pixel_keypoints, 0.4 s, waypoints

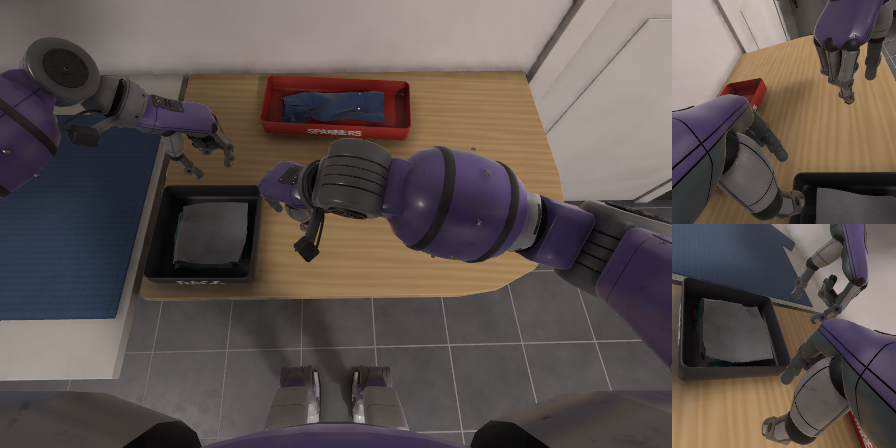R -74 -14 538, -1 40 92, -80 -56 24, 25, tips 15 19 125, 15 74 125, 7 44 74, -10 40 66. L -212 -99 561, 9 57 82, -90 40 -18, 21, tips 15 -22 124, 15 -72 125, 6 -44 74, -10 -41 66. Base. Head 0 66. Camera 639, 0 -41 -91

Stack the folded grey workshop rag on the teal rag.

R556399520548470524533433526t500500500i500500500m500500500r500500500 L372314494399421479421397489t500500500i500500500m500500499r500500500 B500500500 E500499
